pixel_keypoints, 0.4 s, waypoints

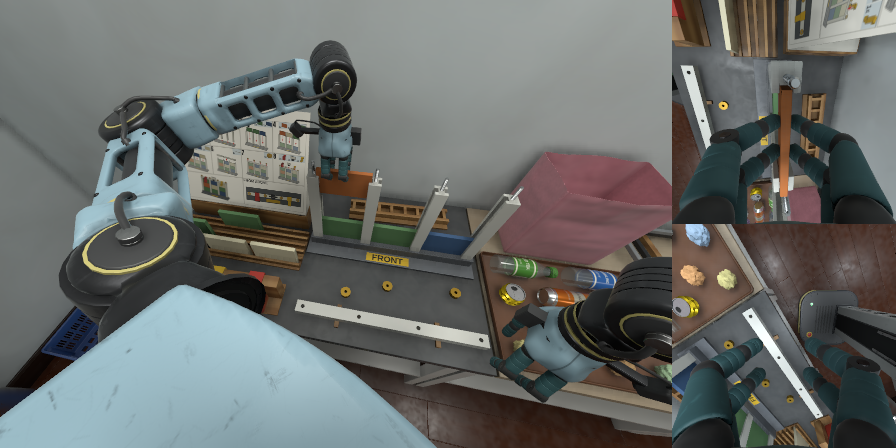R 286 207 377, 0 61 79, -65 61 -46, 42, tips 18 -29 131, 19 29 131, -19 29 131, -19 -29 131. L 5 -119 555, 5 51 86, 18 -85 50, 5, tips 19 11 130, 19 -10 130, -19 -10 130, -19 11 130. Base. Head 41 52. Camera 664, 0 -61 -79

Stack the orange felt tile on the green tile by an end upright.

R737665500t500500500i500500500m500500500r500499500 L496422592501451587500461602t500494498i500510495m500510496r500490496 B500500500
